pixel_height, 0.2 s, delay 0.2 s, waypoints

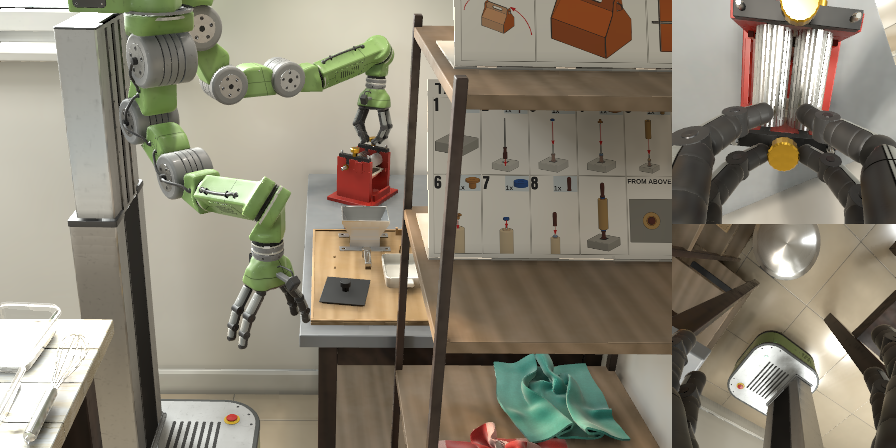R -115 782 1309, 0 100 0, -76 0 -65, 126, tips 18 -74 147, 18 74 147, -18 74 147, -18 -74 147. L 115 698 2238, -5 99 -13, -89 1 46, 16, tips 18 16 147, 18 -16 146, -18 -18 147, -18 19 147. Base. Camera 869, 1 40 92, 100 -2 0

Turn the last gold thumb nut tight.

R268325087499500500500i500500500m500500500r500500500 L367137172500607501499t500500500i500500500m500512496r500488496 B501500500
